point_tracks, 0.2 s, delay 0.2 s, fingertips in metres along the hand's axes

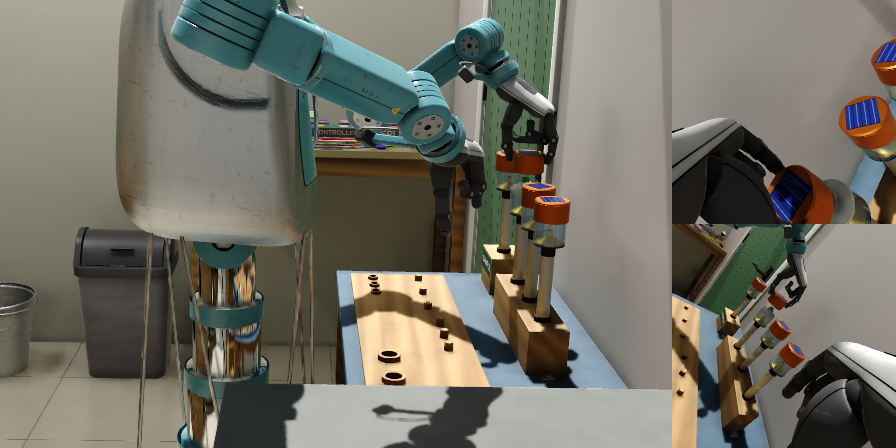R 173 -17 1411, 12 88 45, 58 -43 69, 46, tips 15 5 124, 15 88 126, 6 43 74. L 342 -121 1806, -2 96 26, -93 -11 34, 33, tips 15 -14 124, 15 -79 125, 7 -45 63. Base. Camera 1404, 3 -97 -26
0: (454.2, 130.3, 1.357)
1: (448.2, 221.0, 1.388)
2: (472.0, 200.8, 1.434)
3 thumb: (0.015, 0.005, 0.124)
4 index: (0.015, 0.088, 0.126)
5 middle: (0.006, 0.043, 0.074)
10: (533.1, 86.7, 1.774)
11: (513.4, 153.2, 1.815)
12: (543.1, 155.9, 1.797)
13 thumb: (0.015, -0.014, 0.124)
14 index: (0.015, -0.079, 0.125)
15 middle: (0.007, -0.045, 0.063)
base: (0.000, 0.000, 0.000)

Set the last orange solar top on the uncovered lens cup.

0: (454.2, 130.3, 1.357)
1: (448.2, 220.9, 1.389)
2: (471.9, 200.8, 1.434)
3 thumb: (0.015, 0.006, 0.124)
4 index: (0.015, 0.088, 0.125)
10: (530.5, 100.5, 1.769)
11: (515.3, 167.5, 1.805)
12: (536.3, 169.4, 1.793)
13 thumb: (0.016, -0.028, 0.122)
14 index: (0.016, -0.067, 0.124)
